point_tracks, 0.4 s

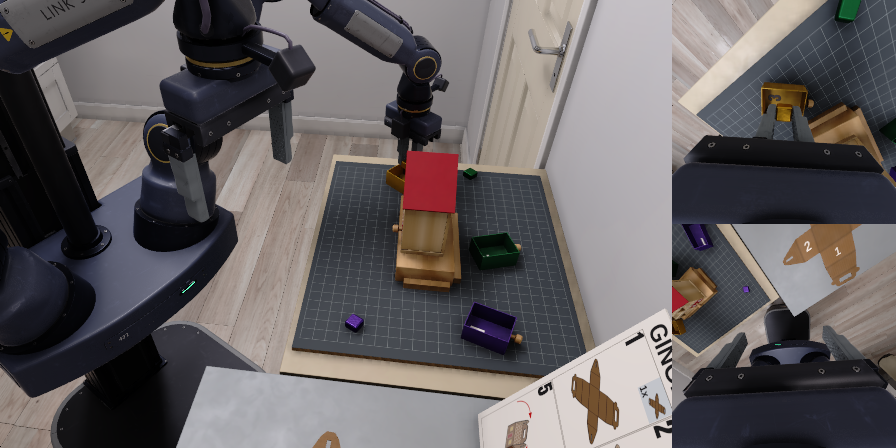R -95 -48 528, 0 75 66, -61 53 -59, 110. L 153 -131 1090, 1 75 66, 66 49 -57, 22. Base. Camera 700, -1 -75 -66
0: (224.0, 63.9, 0.448)
1: (283.7, 147.8, 0.566)
2: (192.1, 208.9, 0.489)
10: (412.6, 109.3, 1.011)
11: (415.3, 164.8, 1.078)
12: (400.4, 156.3, 1.102)
base: (0.000, 0.000, 0.000)

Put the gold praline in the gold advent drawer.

0: (223.7, 63.6, 0.448)
1: (283.7, 147.4, 0.566)
2: (192.1, 208.7, 0.489)
10: (411.9, 116.8, 1.022)
11: (413.9, 170.9, 1.090)
12: (399.7, 162.5, 1.113)
